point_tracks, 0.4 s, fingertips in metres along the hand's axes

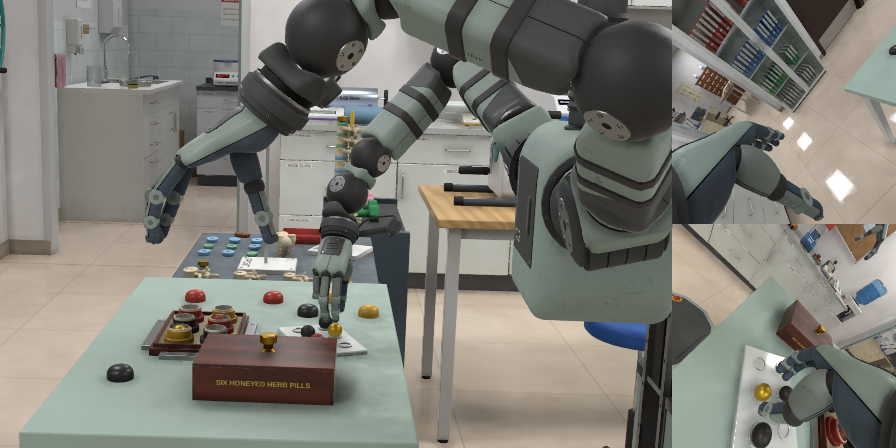R 0 139 1541, -2 98 19, -29 18 -94, 41, tips 12 12 105, 20 66 106, 5 65 105, -8 34 55. L -109 7 860, -3 98 19, 100 4 -3, 81, tips 13 10 103, 18 -89 104, 3 -89 105, -11 -90 102. Base. Camera 482, 3 -98 -19
0: (336.3, 236.3, 1.518)
1: (340.5, 304.3, 1.569)
2: (329.6, 314.1, 1.512)
3 thumb: (0.012, 0.012, 0.105)
4 index: (0.020, 0.066, 0.106)
5 middle: (0.005, 0.065, 0.105)
6 ring: (-0.008, 0.034, 0.055)
10: (214.1, 96.1, 0.837)
11: (269.1, 232.3, 0.859)
12: (158.0, 228.3, 0.862)
13 thumb: (0.013, 0.010, 0.103)
14 index: (0.018, -0.089, 0.104)
15 middle: (0.003, -0.089, 0.105)
16 ring: (-0.011, -0.090, 0.102)
base: (0.000, 0.000, 0.000)

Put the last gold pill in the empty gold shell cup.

0: (335.2, 253.2, 1.523)
1: (338.0, 321.8, 1.566)
2: (329.8, 329.5, 1.524)
3 thumb: (0.012, 0.020, 0.105)
4 index: (0.020, 0.056, 0.106)
5 middle: (0.005, 0.057, 0.105)
10: (213.0, 96.4, 0.838)
11: (268.0, 232.5, 0.859)
12: (157.0, 228.5, 0.862)
